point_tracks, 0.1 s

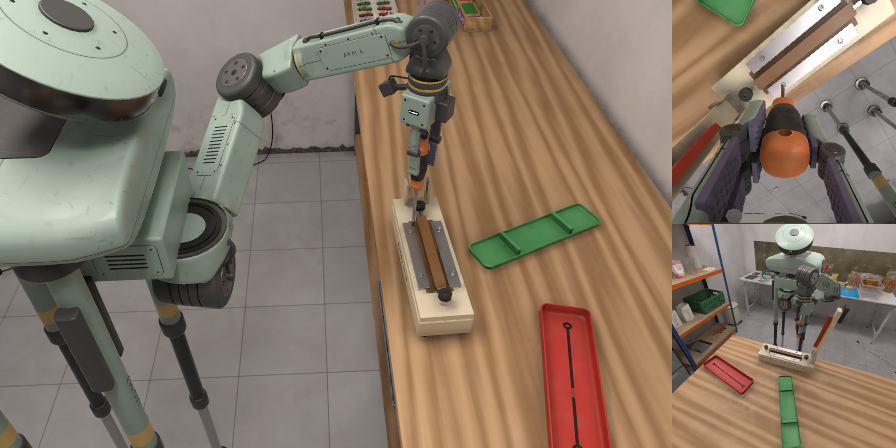R 151 -117 1063, 1 74 68, -55 57 -61, 31. Base. Camera 889, -1 -73 -68
0: (424.5, 100.3, 0.982)
1: (425.0, 151.5, 1.079)
2: (412.0, 165.7, 1.048)
base: (0.000, 0.000, 0.000)

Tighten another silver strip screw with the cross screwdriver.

0: (429.7, 99.3, 0.982)
1: (424.0, 150.8, 1.079)
2: (422.8, 164.4, 1.048)
